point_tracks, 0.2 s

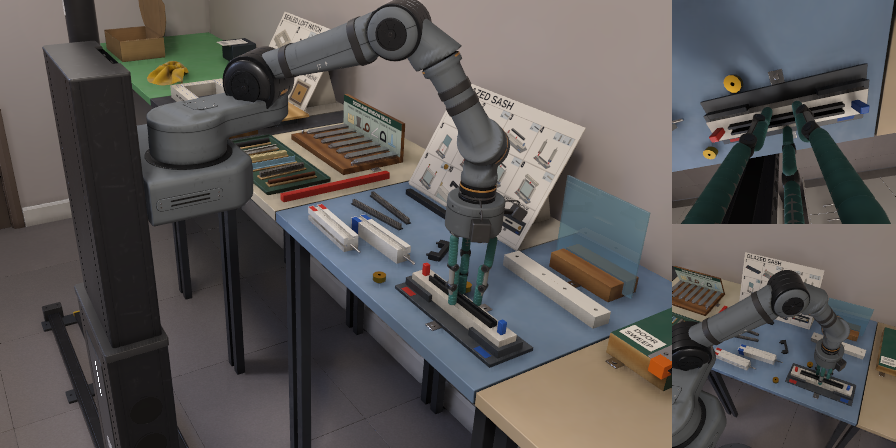R 239 130 1328, -3 90 44, 86 25 -45, 38. Base. Camera 769, 1 -89 -45
0: (470.6, 235.6, 1.275)
1: (448.9, 288.3, 1.341)
2: (477.9, 297.3, 1.315)
base: (0.000, 0.000, 0.000)

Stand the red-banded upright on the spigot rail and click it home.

0: (470.0, 225.4, 1.268)
1: (448.2, 279.4, 1.332)
2: (478.1, 287.2, 1.310)
